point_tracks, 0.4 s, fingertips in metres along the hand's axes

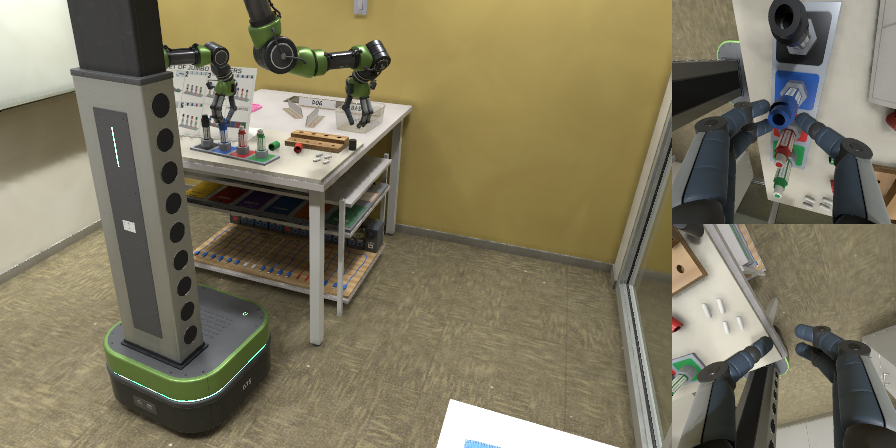R 70 -347 1805, -2 90 45, 75 31 -59, 24, tips 0 -21 145, 12 20 147, -12 20 147. L -416 -389 1971, -13 96 25, 48 -16 86, 26, tips 0 22 145, 12 -24 148, -12 -18 146. Base. Camera 1437, 2 -89 -45
0: (356.7, 85.1, 1.752)
1: (350.6, 119.6, 1.818)
2: (360.5, 122.1, 1.792)
3 thumb: (0.000, -0.021, 0.145)
4 index: (0.012, 0.020, 0.147)
5 middle: (-0.012, 0.020, 0.147)
10: (225.4, 85.1, 1.941)
11: (226.8, 118.3, 1.991)
12: (218.7, 118.2, 1.952)
13 thumb: (0.000, 0.022, 0.145)
14 index: (0.012, -0.024, 0.148)
15 middle: (-0.012, -0.018, 0.146)
base: (0.000, 0.000, 0.000)

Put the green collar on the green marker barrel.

0: (356.6, 85.1, 1.751)
1: (350.5, 119.6, 1.818)
2: (360.3, 122.0, 1.792)
4 index: (0.012, 0.020, 0.146)
10: (218.4, 74.0, 1.930)
11: (222.2, 107.5, 1.993)
12: (211.9, 107.8, 1.930)
13 thumb: (0.000, 0.033, 0.145)
14 index: (0.012, -0.034, 0.147)
15 middle: (-0.012, -0.033, 0.146)
